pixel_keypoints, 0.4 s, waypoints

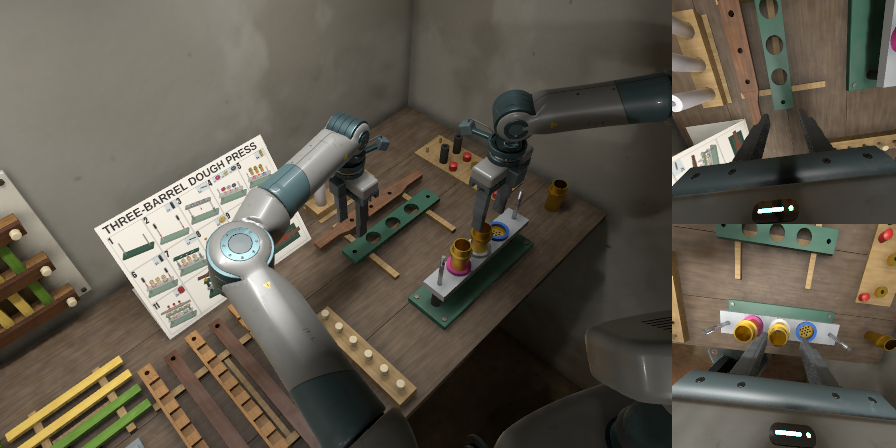R 324 -18 1060, 6 66 75, 76 -52 40, 60. L 37 -2 1151, 6 66 75, 66 53 -53, 53. Base. Camera 997, -6 -66 -75

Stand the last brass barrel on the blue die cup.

R718363544684427556716415537 L513442500 B500500500
